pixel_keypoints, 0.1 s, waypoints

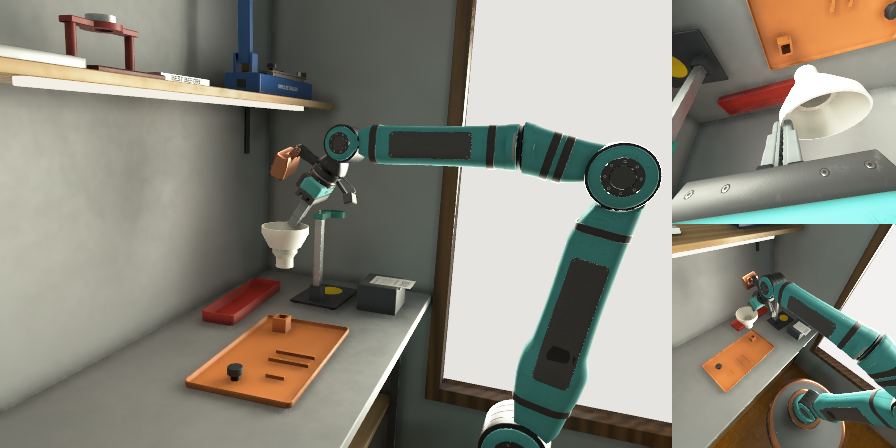R -99 -6 1245, -55 77 31, -30 17 -94, 2. Camera 503, 4 -98 -19

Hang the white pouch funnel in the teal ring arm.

R509374573487429578484431585
